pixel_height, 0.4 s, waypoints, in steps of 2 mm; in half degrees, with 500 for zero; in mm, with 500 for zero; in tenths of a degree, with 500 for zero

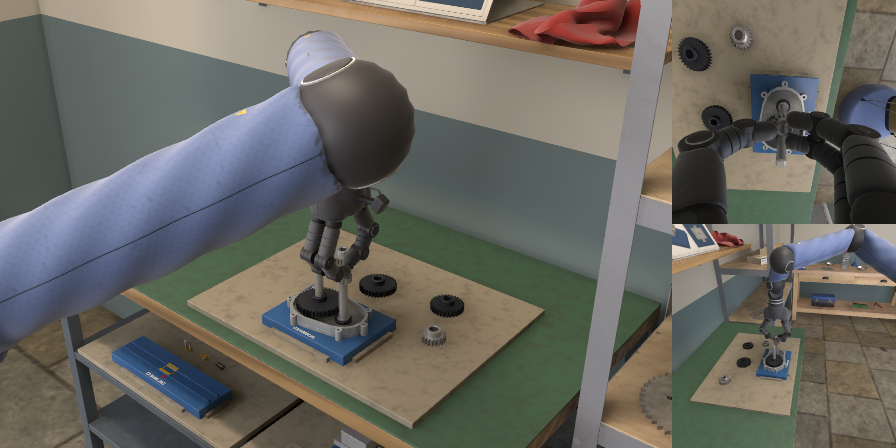R 2 666 1138, 0 100 0, -66 0 -75, 9, tips 0 -20 159, 15 12 161, -15 12 161. Base. Camera 1659, -1 45 89, 100 1 0

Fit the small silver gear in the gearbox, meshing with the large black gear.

R342275491501500500491t500505497i500495497m500494497 B500500500
